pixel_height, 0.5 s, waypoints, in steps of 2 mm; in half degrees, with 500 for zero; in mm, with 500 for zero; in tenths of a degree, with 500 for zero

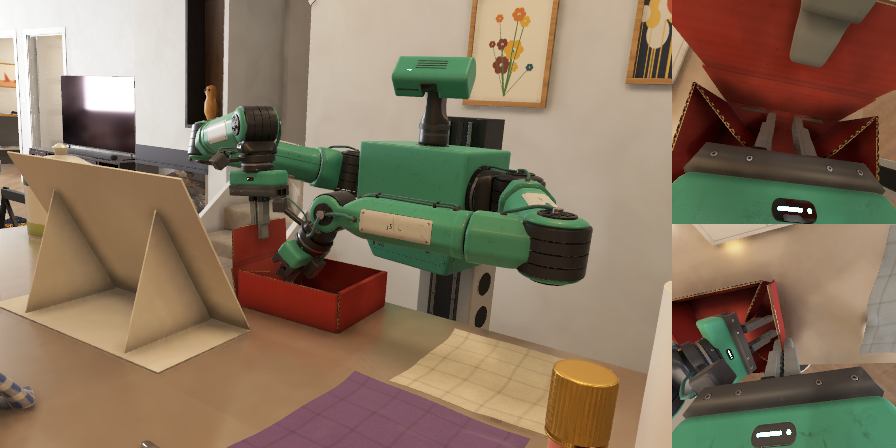R -134 243 1070, 8 100 -5, -85 9 51, 3. L -98 347 1049, -51 81 29, 50 0 86, 25. Base. Camera 1286, 1 20 98, 100 -6 0

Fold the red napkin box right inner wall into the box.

R269233522506500511501 L275291464499500499501 B500500500
